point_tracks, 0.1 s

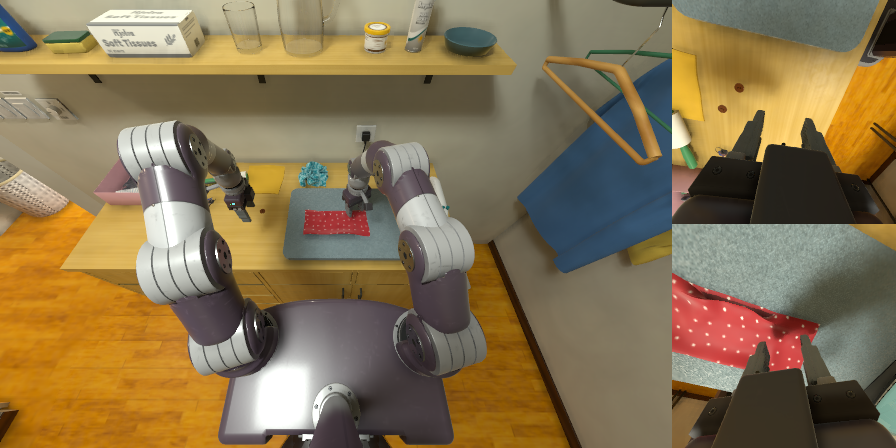R 74 -55 878, 0 53 85, 86 -44 27, 46. L -306 -43 782, 0 53 85, 0 85 -53, 54. Base. Head 0 57. Camera 1673, 0 -54 -84
0: (356.3, 188.8, 0.777)
1: (346.9, 212.6, 0.869)
2: (360.9, 205.6, 0.887)
10: (234.2, 187.7, 0.680)
11: (245.0, 219.4, 0.762)
12: (249.3, 202.1, 0.801)
base: (0.000, 0.000, 0.000)
head: (0.001, 1.000)

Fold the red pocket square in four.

0: (359.3, 190.6, 0.775)
1: (348.9, 213.4, 0.870)
2: (364.2, 208.1, 0.883)
10: (231.9, 188.6, 0.677)
11: (242.9, 220.5, 0.759)
12: (247.4, 203.1, 0.798)
